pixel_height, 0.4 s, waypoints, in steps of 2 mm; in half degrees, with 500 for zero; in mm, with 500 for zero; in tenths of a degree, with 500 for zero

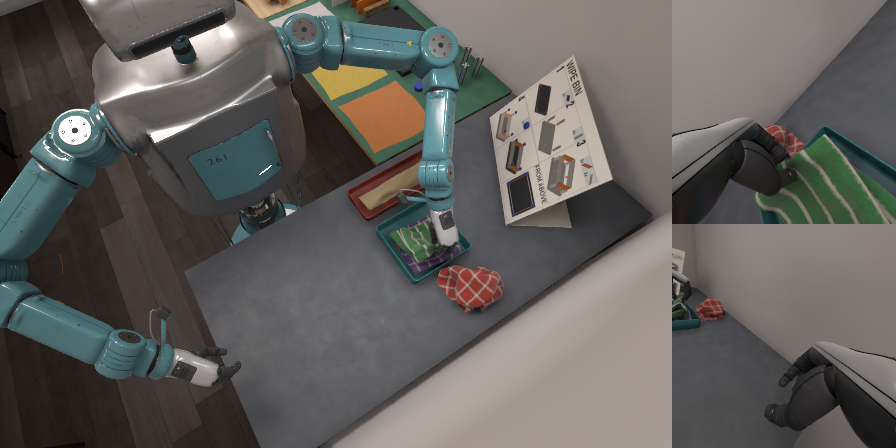R -281 860 88, 32 90 29, 80 -9 -59, 17, tips 15 24 124, 15 69 125, 7 43 74. L 228 924 383, -1 100 2, -41 -2 91, 0, tips 15 -40 123, 20 -55 125, 5 -54 124. Base. Camera 1781, -4 90 44, 100 5 0

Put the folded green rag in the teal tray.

R228358461500500500499t501499500i500500500m500500500 L432236436506496503500t503478490i501516493m500506497 B500500500
